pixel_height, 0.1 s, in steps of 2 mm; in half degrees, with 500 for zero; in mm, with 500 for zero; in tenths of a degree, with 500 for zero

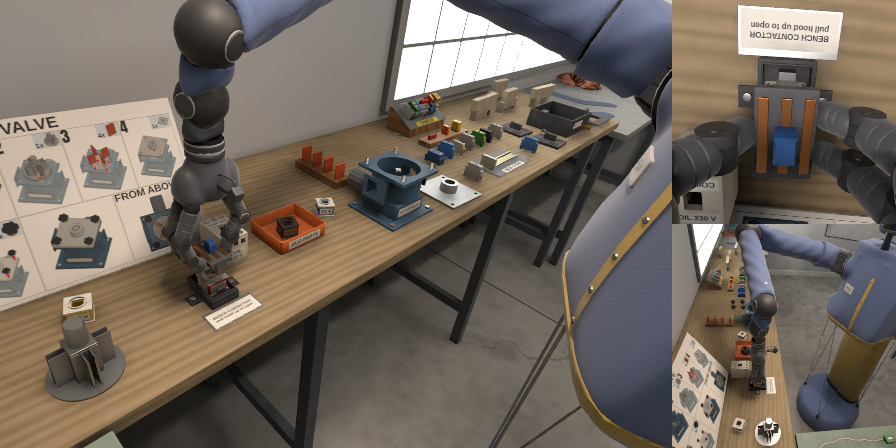R -171 478 629, -1 100 0, -71 0 -71, 37, tips 0 -30 176, 15 29 178, -15 30 178. Base. Camera 1424, 5 54 84, 99 -10 0

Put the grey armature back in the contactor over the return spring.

R210251471500501500486t500515496i500489497m500489497 B500500500
